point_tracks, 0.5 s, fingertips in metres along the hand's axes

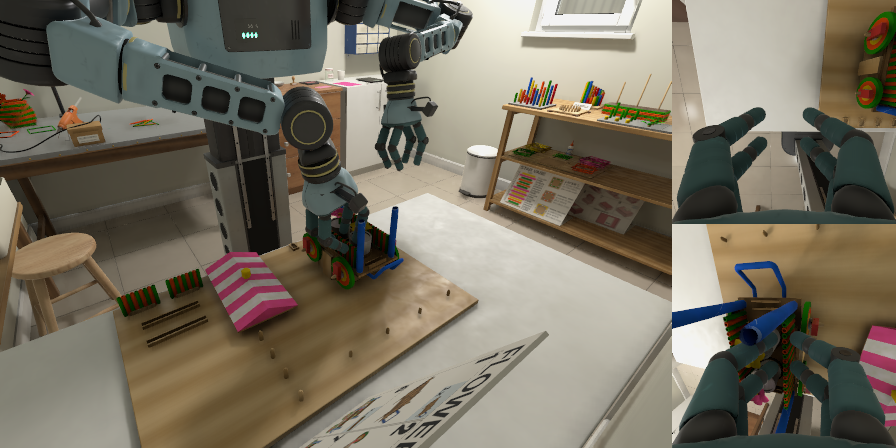R 12 22 589, 24 73 63, -77 54 -33, 12, tips 19 -14 131, 19 14 131, -19 14 131, -19 -14 131. L 151 -144 772, 10 92 38, -81 29 -51, 38, tips 19 27 131, 19 -27 131, -19 -27 131, -19 27 131. Base. Camera 429, 0 -86 -51
0: (323.8, 179.2, 0.513)
1: (349.0, 230.5, 0.594)
2: (334.9, 240.7, 0.584)
3 thumb: (0.019, -0.014, 0.131)
4 index: (0.019, 0.014, 0.131)
5 middle: (-0.019, 0.014, 0.131)
6 ring: (-0.019, -0.014, 0.131)
10: (400.2, 104.3, 0.726)
11: (392.2, 162.4, 0.757)
12: (410.3, 157.4, 0.786)
13 thumb: (0.019, 0.027, 0.131)
14 index: (0.019, -0.027, 0.131)
15 middle: (-0.019, -0.027, 0.131)
16 ring: (-0.019, 0.027, 0.131)
base: (0.000, 0.000, 0.000)

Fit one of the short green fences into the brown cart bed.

0: (284.7, 161.3, 0.492)
1: (312.0, 218.0, 0.576)
2: (299.8, 230.0, 0.557)
4 index: (0.019, 0.015, 0.131)
6 ring: (-0.019, -0.015, 0.131)
10: (400.1, 104.3, 0.726)
11: (392.1, 162.4, 0.757)
12: (410.3, 157.4, 0.786)
13 thumb: (0.019, 0.026, 0.131)
15 middle: (-0.019, -0.026, 0.131)
